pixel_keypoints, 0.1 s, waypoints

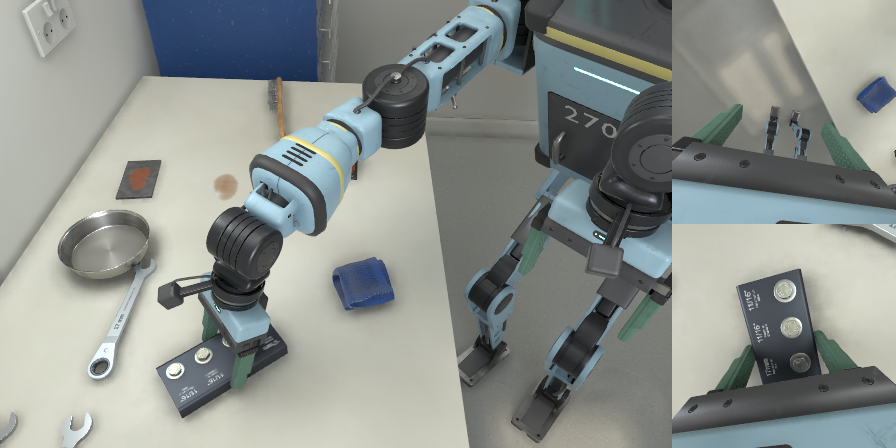R -163 191 720, -25 81 54, -59 -56 58, 81. L 266 78 550, -1 72 70, -67 -52 52, 110. Camera 662, 1 -72 -70

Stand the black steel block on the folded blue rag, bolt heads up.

R395577457399708464368640458 L782485500
